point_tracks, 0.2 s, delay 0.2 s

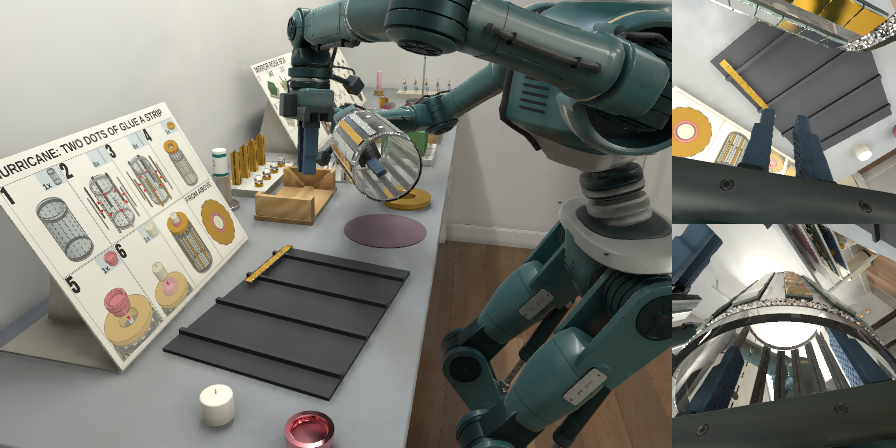R 61 -135 999, 20 40 -89, 44 78 45, 82. L -48 -94 885, -5 97 22, 33 22 -92, 19. Base. Camera 459, 0 -92 -40
0: (353.3, 132.4, 1.106)
1: (356.4, 125.2, 0.976)
2: (379.5, 172.0, 1.022)
10: (308.8, 88.7, 0.859)
11: (309.1, 166.3, 0.867)
12: (302.4, 163.3, 0.903)
base: (0.000, 0.000, 0.000)

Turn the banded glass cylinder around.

0: (353.5, 132.4, 1.106)
1: (353.6, 117.0, 0.969)
2: (382.5, 177.4, 1.026)
10: (278.0, 136.6, 0.864)
11: (288.3, 211.8, 0.887)
12: (271.7, 207.4, 0.912)
